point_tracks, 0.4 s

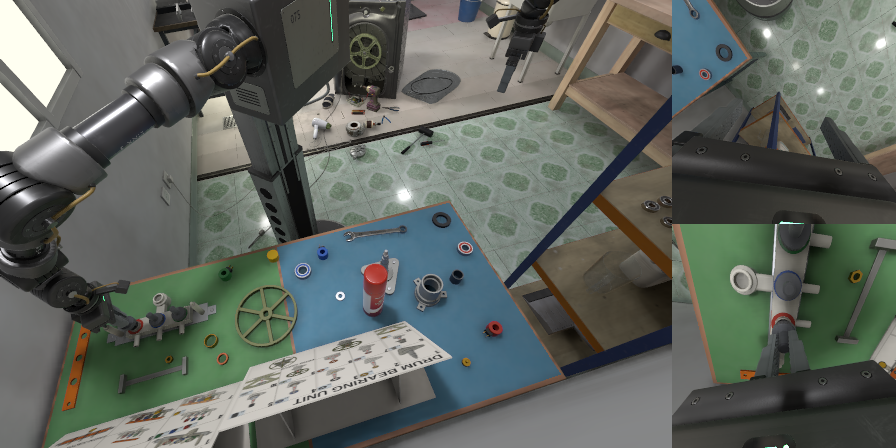R -567 253 801, 6 59 80, 57 64 -51, 14. L 474 -406 837, 6 59 81, 50 -72 48, 110. Base. Camera 852, -6 -59 -81
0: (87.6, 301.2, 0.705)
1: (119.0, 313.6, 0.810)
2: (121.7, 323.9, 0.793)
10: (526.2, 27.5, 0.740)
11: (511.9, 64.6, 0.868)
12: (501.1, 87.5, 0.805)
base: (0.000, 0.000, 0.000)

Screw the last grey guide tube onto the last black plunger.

0: (91.2, 302.7, 0.715)
1: (122.2, 316.7, 0.816)
2: (123.8, 322.8, 0.806)
10: (526.2, 27.5, 0.740)
11: (511.9, 64.7, 0.868)
12: (501.2, 87.5, 0.805)
